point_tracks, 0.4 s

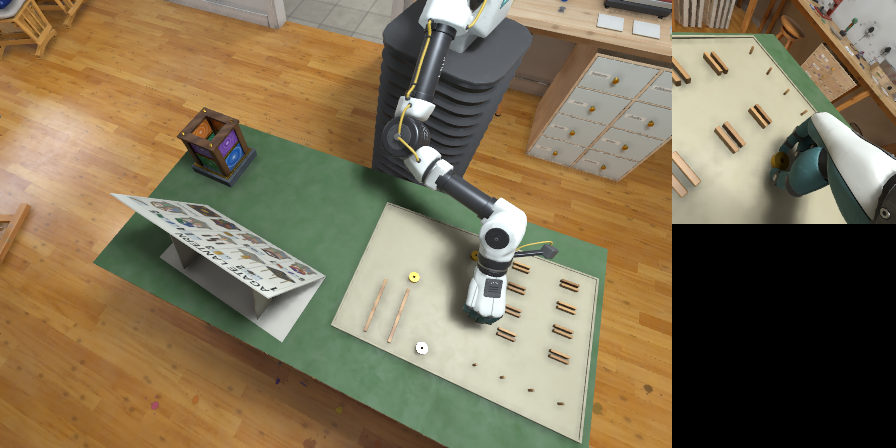R 341 202 783, 4 47 88, -12 88 -46, 12, tips 15 28 124, 15 66 126, 7 44 74, -10 40 66, -21 39 60. Base. Camera 823, -4 -47 -88
0: (499.3, 294.1, 0.677)
1: (478.2, 301.4, 0.790)
2: (479.4, 314.9, 0.775)
3: (0.015, 0.028, 0.124)
4: (0.015, 0.066, 0.126)
5: (0.007, 0.044, 0.074)
6: (-0.010, 0.040, 0.066)
7: (-0.021, 0.039, 0.060)
base: (0.000, 0.000, 0.000)

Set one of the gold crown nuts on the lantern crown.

0: (499.2, 294.2, 0.676)
1: (478.4, 303.9, 0.787)
2: (479.1, 312.3, 0.778)
3: (0.016, 0.039, 0.121)
4: (0.017, 0.054, 0.123)
5: (0.007, 0.044, 0.071)
6: (-0.010, 0.040, 0.063)
7: (-0.020, 0.039, 0.057)
